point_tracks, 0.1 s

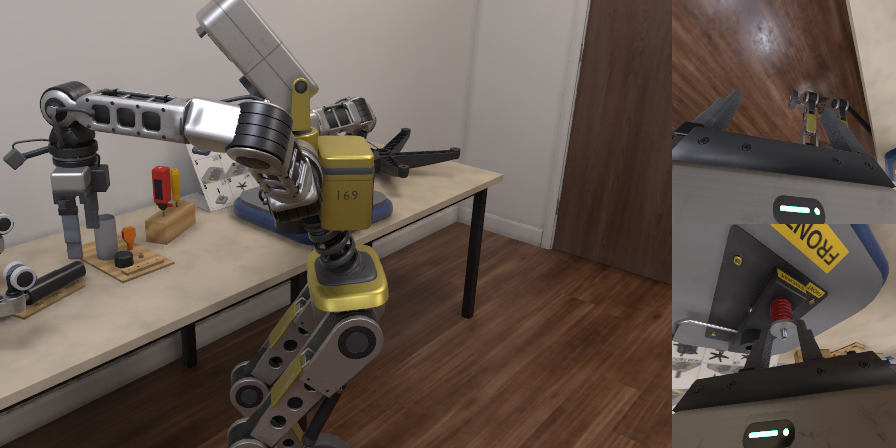R -12 -153 2263, -50 82 29, 10 39 -92, 34. L -398 18 1099, -3 93 38, -10 -38 92, 110. Base. Camera 1528, 2 -93 -38
0: (349.8, 144.6, 2.228)
1: (330.5, 173.4, 2.287)
2: (332.1, 178.8, 2.238)
10: (74.5, 161.6, 1.054)
11: (92.2, 219.1, 1.159)
12: (73.3, 251.5, 1.040)
base: (0.000, 0.000, 0.000)

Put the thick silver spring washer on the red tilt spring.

0: (350.1, 145.1, 2.228)
1: (331.1, 174.4, 2.283)
2: (332.4, 178.8, 2.243)
10: (74.6, 161.5, 1.054)
11: (92.3, 219.0, 1.159)
12: (73.5, 251.5, 1.040)
